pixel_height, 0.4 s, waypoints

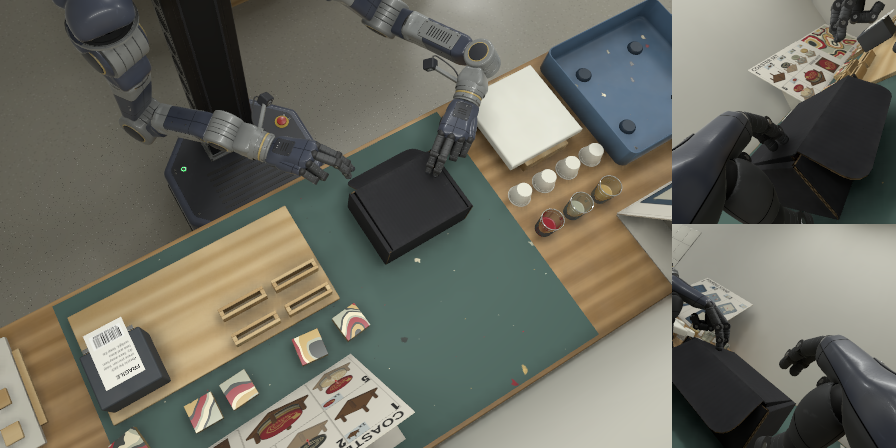R 31 1100 533, 72 64 -26, 59 -77 -24, 76, tips 15 1 124, 24 92 125, 7 93 125, -10 40 66, -22 39 60. L 256 1146 588, -21 81 -55, 29 59 75, 77, tips 15 -1 124, 24 -93 125, 6 -94 125, -10 -40 66, -21 -39 59. Base. Camera 1211, 3 93 36, 100 -3 0

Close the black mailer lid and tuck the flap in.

R333172111500500500499t500500500i500500500m499500500r500500500l500500500 L435161062502500500484t500500500i498508501m500505501r500500500l500500500
